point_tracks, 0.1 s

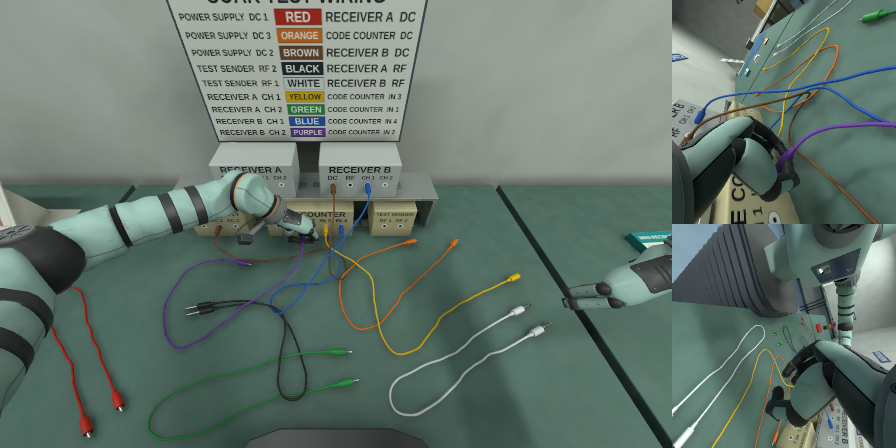R 351 108 379, -11 41 91, -94 24 -23, 9, tips 15 24 90, 15 54 92, 6 37 62. L -81 45 639, 0 55 84, -100 0 0, 1, tips 15 -29 90, 16 -47 92, 6 -38 53. Base. Head 0 39. Camera 552, 0 -68 -74
0: (682.0, 279.1, 0.271)
1: (580.3, 293.3, 0.383)
2: (566.0, 299.2, 0.376)
3: (0.015, 0.024, 0.090)
4: (0.015, 0.054, 0.092)
5: (0.006, 0.037, 0.062)
10: (296.3, 213.0, 0.538)
11: (298.2, 241.2, 0.639)
12: (306.8, 241.2, 0.639)
13: (0.015, -0.029, 0.090)
14: (0.016, -0.047, 0.092)
15: (0.006, -0.038, 0.053)
base: (0.000, 0.000, 0.000)
head: (0.000, 0.681)

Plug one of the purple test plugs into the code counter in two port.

0: (682.4, 279.4, 0.270)
1: (580.5, 293.4, 0.382)
2: (566.2, 299.3, 0.376)
4: (0.015, 0.055, 0.091)
10: (301.7, 214.9, 0.554)
11: (303.0, 241.7, 0.655)
12: (310.9, 241.7, 0.655)
13: (0.019, -0.049, 0.078)
14: (0.019, -0.028, 0.078)
15: (0.006, -0.038, 0.052)
